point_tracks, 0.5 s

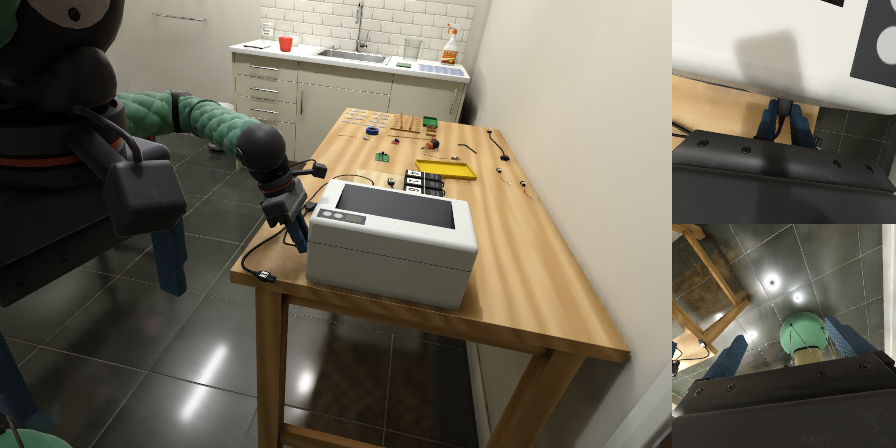R -157 71 266, -10 85 51, -40 44 -81, 110. L -64 39 787, 34 85 41, -20 49 -85, 19. Base. Camera 493, 9 -85 -51
0: (59.5, 163.4, 0.205)
1: (175.3, 274.9, 0.319)
2: (2.7, 403.1, 0.214)
10: (279.7, 189.8, 0.738)
11: (300.7, 247.2, 0.771)
12: (305.8, 237.1, 0.804)
base: (0.000, 0.000, 0.000)

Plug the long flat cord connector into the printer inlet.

0: (57.4, 162.2, 0.205)
1: (174.0, 274.3, 0.319)
2: (0.5, 402.3, 0.214)
10: (278.4, 189.3, 0.738)
11: (297.7, 249.2, 0.763)
12: (305.4, 234.8, 0.810)
base: (0.000, 0.000, 0.001)
